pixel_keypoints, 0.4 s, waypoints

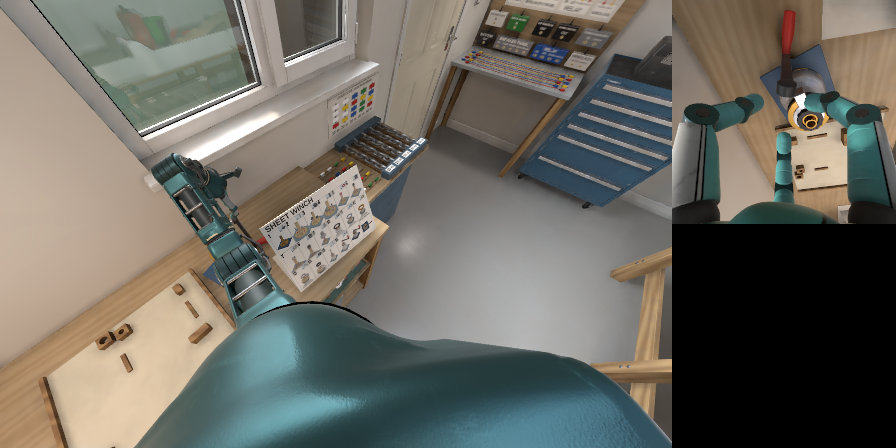R -362 -42 726, 0 56 83, 8 82 -56, 51, tips 0 -33 153, 29 17 152, -29 17 153. Base. Camera 832, 0 -56 -83

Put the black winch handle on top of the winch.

R380458562397481552392505555t500499500i500500500m500500500 B500500500
